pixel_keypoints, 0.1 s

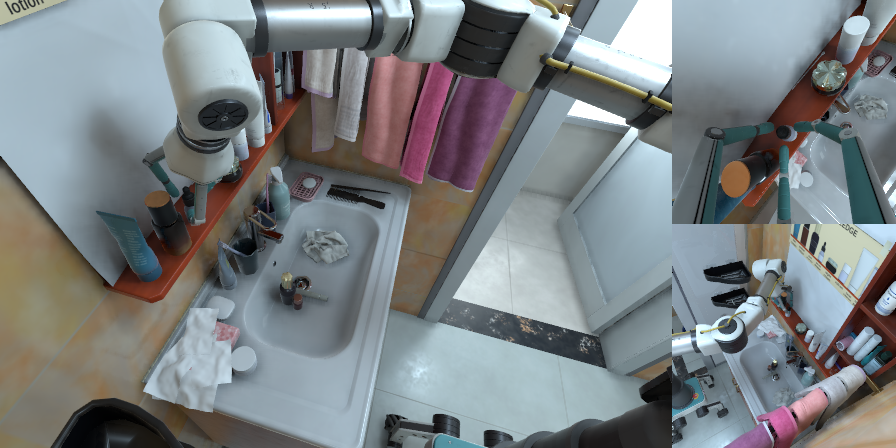R -244 -42 579, -44 32 84, 87 40 30, 35, tips 0 -24 200, 21 12 200, -21 12 199. Base. Camera 895, 6 -66 -75

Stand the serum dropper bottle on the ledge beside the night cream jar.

R361414512336451508371474511t500500500i500500500m500500500
